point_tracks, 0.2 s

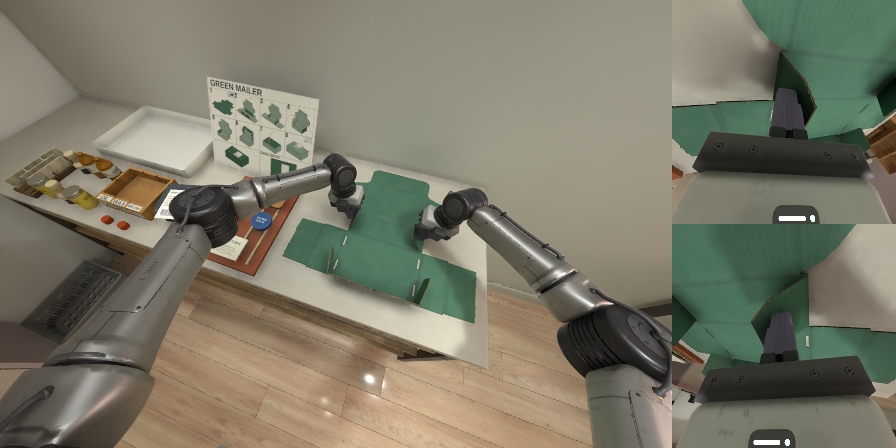R 265 30 686, -25 44 87, 91 42 5, 0. L 50 -38 725, 24 58 77, 91 14 -39, 0. Base. Head 18 58. Camera 1471, 0 -53 -85
0: (448.3, 214.3, 0.582)
1: (418.5, 231.3, 0.685)
2: (424.3, 234.0, 0.686)
10: (342.3, 184.7, 0.632)
11: (353.3, 211.7, 0.721)
12: (347.5, 210.9, 0.729)
base: (0.000, 0.000, 0.000)
head: (0.315, 1.012)

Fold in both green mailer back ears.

0: (437.9, 214.6, 0.597)
1: (410.9, 231.5, 0.700)
2: (416.6, 234.2, 0.701)
10: (348.9, 190.0, 0.641)
11: (358.7, 215.9, 0.730)
12: (352.5, 215.1, 0.738)
